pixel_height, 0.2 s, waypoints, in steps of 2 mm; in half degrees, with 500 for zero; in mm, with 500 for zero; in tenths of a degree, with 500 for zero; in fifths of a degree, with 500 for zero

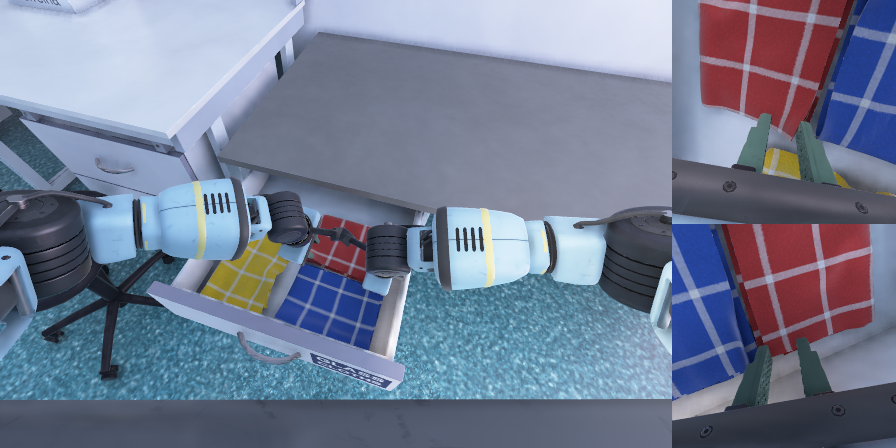R 98 603 300, 8 95 30, 34 -31 89, 27. L -58 605 364, 14 95 29, -35 32 -88, 27. Base. Head 0 54. Camera 1266, 0 81 58, 100 0 0

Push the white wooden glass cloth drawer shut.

R379272333 L310247332500500500500 B500500500
